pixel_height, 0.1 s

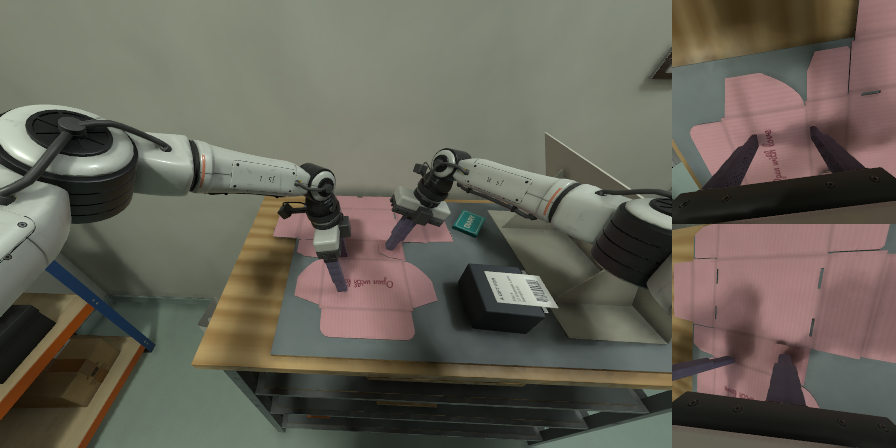R 151 489 461, -34 94 2, 94 34 -5, 0. L 16 494 382, 21 98 -1, 5 0 100, 95. Base. Head 0 42. Camera 520, 0 67 74, 100 0 0

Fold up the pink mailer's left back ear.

R389244027500500500500 L341272010500500500501 B500500500
